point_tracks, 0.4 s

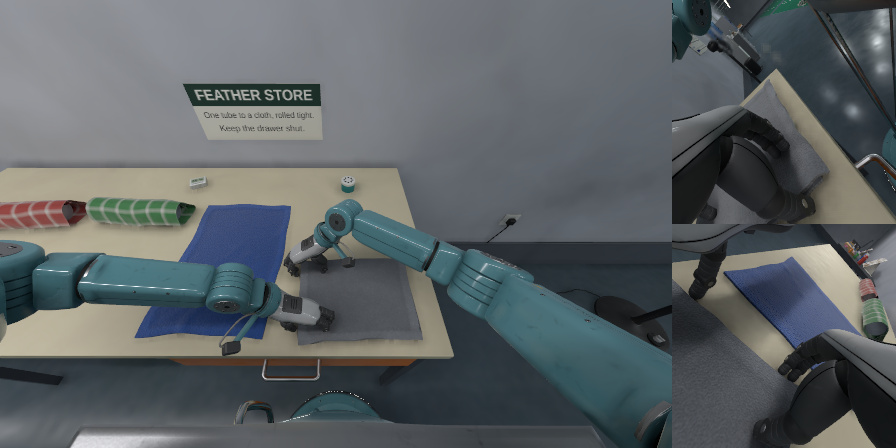R -74 131 625, 5 65 76, -100 7 1, 60, tips 15 10 124, 21 83 125, 4 85 125. L -64 241 527, 7 65 76, -100 8 2, 60, tips 15 -10 125, 21 -85 125, 4 -84 126. Base. Head 0 49. Camera 1372, 0 -66 -75
0: (301.2, 245.0, 0.534)
1: (322.6, 269.0, 0.624)
2: (294.1, 270.9, 0.625)
3: (0.015, 0.010, 0.124)
4: (0.021, 0.083, 0.125)
5: (0.004, 0.085, 0.125)
10: (297.7, 307.0, 0.436)
11: (290.8, 326.9, 0.527)
12: (324.6, 324.5, 0.526)
13: (0.015, -0.010, 0.125)
14: (0.021, -0.085, 0.125)
15: (0.004, -0.084, 0.126)
base: (0.000, 0.000, 0.000)
head: (0.002, 0.851)

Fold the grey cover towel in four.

0: (303.2, 245.7, 0.537)
1: (314.8, 270.2, 0.627)
2: (305.4, 270.9, 0.627)
3: (0.017, 0.043, 0.118)
4: (0.021, 0.060, 0.122)
5: (0.004, 0.069, 0.123)
10: (300.0, 307.6, 0.438)
11: (304.4, 326.6, 0.529)
12: (314.4, 325.9, 0.529)
13: (0.017, -0.045, 0.117)
14: (0.021, -0.060, 0.122)
15: (0.004, -0.068, 0.123)
